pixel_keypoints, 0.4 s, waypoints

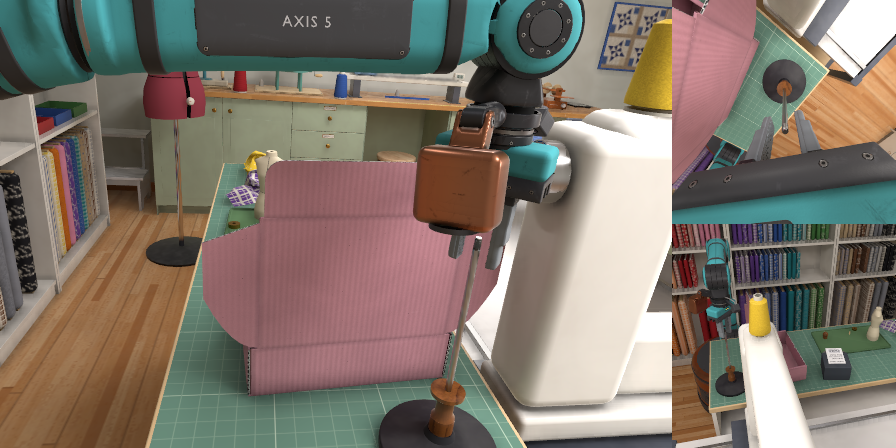R 150 29 524, -8 93 37, 84 26 -48, 30. Camera 487, 8 -93 -37

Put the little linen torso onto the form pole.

R651261474606432486673445478
